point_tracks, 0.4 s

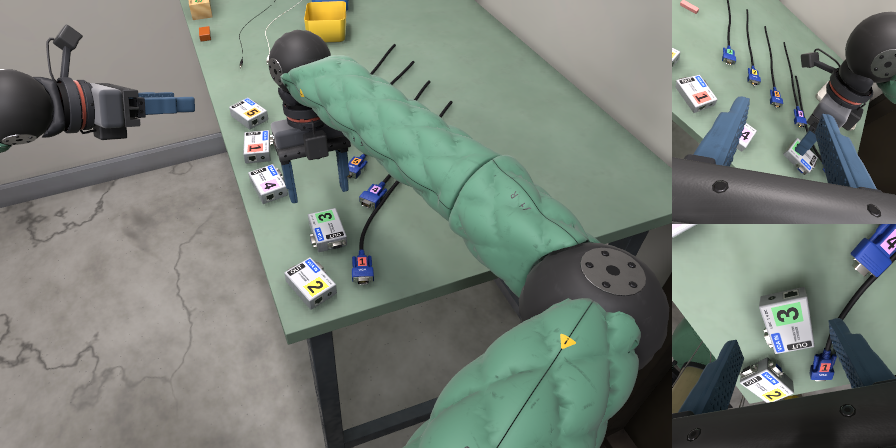R -28 -58 895, 10 81 58, 96 -23 15, 74. L -231 -176 795, 77 -17 61, 63 26 -73, 58. Camera 1495, -5 -68 -73
0: (307.7, 119.5, 0.825)
1: (289.2, 193.8, 0.888)
2: (345.3, 181.0, 0.902)
10: (87.2, 104.0, 0.722)
11: (186.3, 104.0, 0.767)
12: (163.4, 98.4, 0.823)

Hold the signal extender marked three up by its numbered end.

0: (308.6, 133.5, 0.854)
1: (291.2, 206.6, 0.910)
2: (346.0, 194.4, 0.924)
10: (87.1, 103.8, 0.721)
11: (186.3, 103.8, 0.766)
12: (163.4, 98.1, 0.823)
